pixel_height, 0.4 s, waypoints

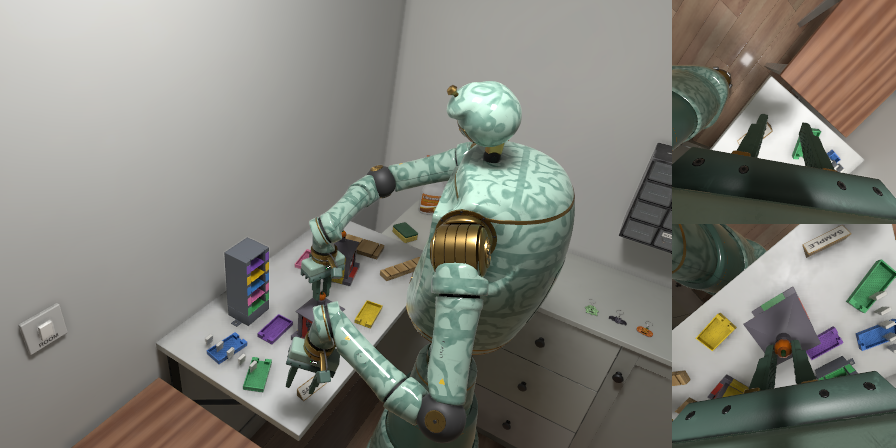R 22 913 1062, 0 100 -1, -80 -1 -60, 22. L -16 961 791, -26 96 -1, -96 -26 7, 45. Base. Camera 1082, 4 54 84, 100 -7 0

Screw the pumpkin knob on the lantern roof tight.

R320293167499502501518 L300384121 B500500500
